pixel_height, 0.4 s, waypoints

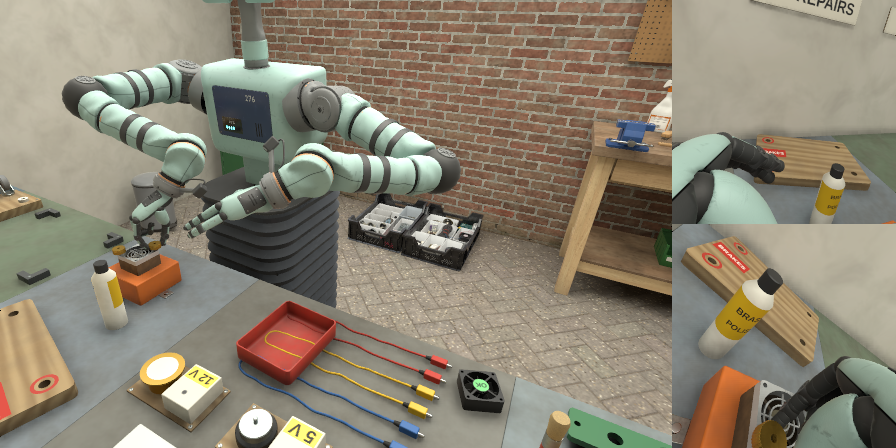R -379 441 754, 0 100 0, -83 0 -55, 10, tips 12 22 104, 14 53 105, 6 37 59. L -213 326 650, -71 58 41, 50 0 87, 81, tips 13 10 103, 18 -89 104, 3 -89 105. Base. Camera 544, 1 45 89, 100 -3 0

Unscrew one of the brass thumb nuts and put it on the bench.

R152243103501409500490t502511497i501491497m500500495 L211217219 B500500500
